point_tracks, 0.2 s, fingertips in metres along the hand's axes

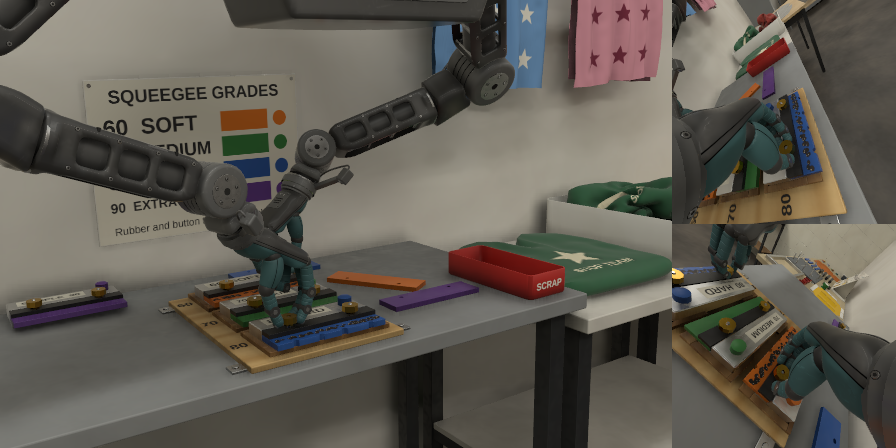R -97 80 1258, 4 98 21, -73 17 -66, 29, tips 15 25 124, 24 69 125, 6 69 125, -10 41 63. L -69 131 1013, 3 98 20, -73 16 -67, 17, tips 15 -31 124, 24 -63 125, 6 -62 125, -10 -41 58. Base. Camera 1236, -3 -98 -21
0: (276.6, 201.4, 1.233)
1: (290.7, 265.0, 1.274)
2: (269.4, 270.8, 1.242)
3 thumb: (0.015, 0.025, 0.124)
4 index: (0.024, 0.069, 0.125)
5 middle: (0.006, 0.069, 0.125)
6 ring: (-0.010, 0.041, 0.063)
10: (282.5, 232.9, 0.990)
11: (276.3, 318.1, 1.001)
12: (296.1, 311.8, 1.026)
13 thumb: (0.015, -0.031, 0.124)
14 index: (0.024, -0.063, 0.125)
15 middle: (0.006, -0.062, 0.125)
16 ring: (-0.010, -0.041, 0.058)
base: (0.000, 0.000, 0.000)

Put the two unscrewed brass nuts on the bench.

0: (276.3, 201.4, 1.232)
1: (293.4, 266.0, 1.267)
2: (266.6, 269.9, 1.248)
3 thumb: (0.015, 0.024, 0.124)
4 index: (0.024, 0.068, 0.125)
6 ring: (-0.010, 0.040, 0.066)
10: (283.4, 232.3, 0.989)
11: (283.4, 316.6, 1.004)
12: (290.8, 311.8, 1.023)
13 thumb: (0.017, -0.041, 0.121)
14 index: (0.023, -0.058, 0.124)
15 middle: (0.006, -0.058, 0.124)
16 ring: (-0.010, -0.042, 0.057)
